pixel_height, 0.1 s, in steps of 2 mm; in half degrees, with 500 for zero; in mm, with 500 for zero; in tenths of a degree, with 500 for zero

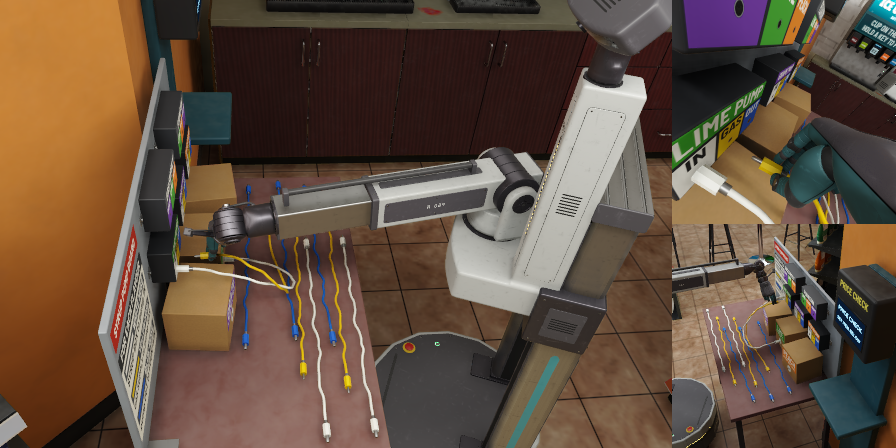R -253 1113 1116, -22 97 -3, -10 1 99, 10, tips 15 35 122, 24 61 122, 7 59 123, -8 29 64, -17 31 56. Base. Camera 2095, 4 66 75, 100 -6 0

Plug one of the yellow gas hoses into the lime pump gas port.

R209251489501501500490t501515494i499493498m499492496r500500499l501500501 B500500500
